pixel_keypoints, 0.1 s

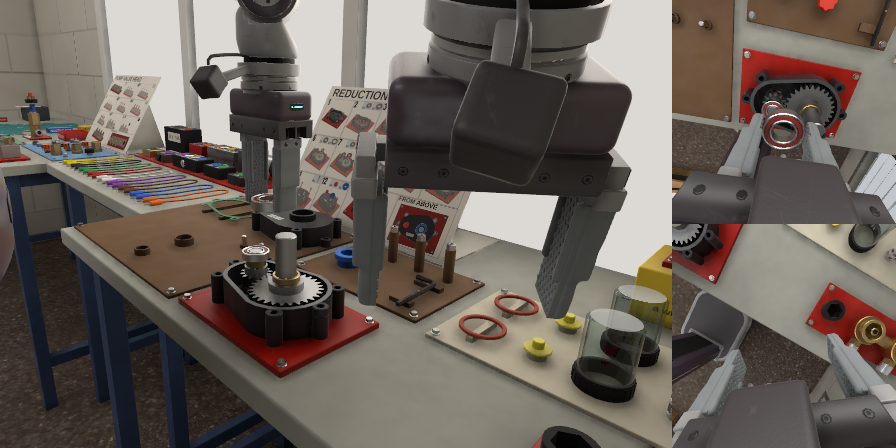R 72 33 273, 0 82 57, 99 6 -9, 94. L -79 -34 568, -3 95 30, 70 24 -68, 46. Base. Camera 1168, 3 -95 -30

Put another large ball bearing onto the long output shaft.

R662273499 L445305443461475450430460442 B500500500
